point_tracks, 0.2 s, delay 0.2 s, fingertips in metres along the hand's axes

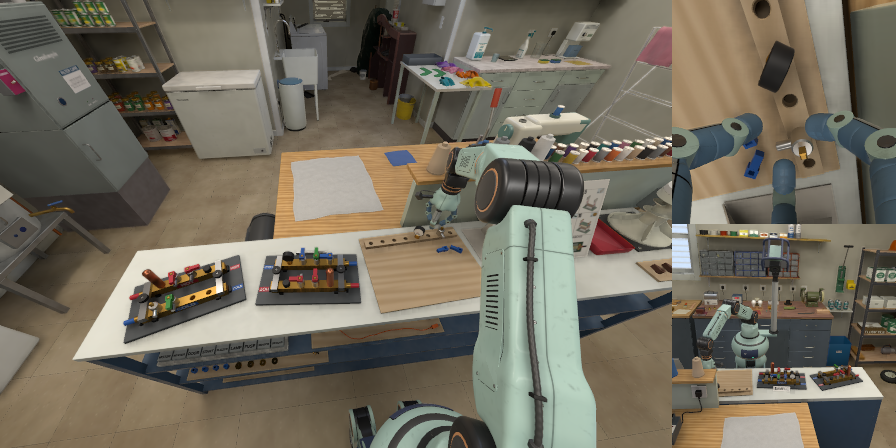R 369 -9 835, 0 68 73, 61 -58 55, 36, tips 0 -26 147, 22 13 147, -22 13 147. Base. Head -6 47. Camera 715, 0 -68 -73
0: (445.8, 195.8, 0.747)
1: (431.3, 225.0, 0.819)
2: (436.8, 216.5, 0.850)
3 thumb: (0.000, -0.026, 0.147)
4 index: (0.022, 0.013, 0.147)
5 middle: (-0.022, 0.013, 0.147)
base: (0.000, 0.000, 0.000)
head: (-0.106, 0.821)

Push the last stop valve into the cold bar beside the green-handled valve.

0: (456.3, 197.9, 0.771)
1: (441.5, 226.1, 0.844)
2: (446.4, 217.6, 0.874)
head: (-0.108, 0.821)
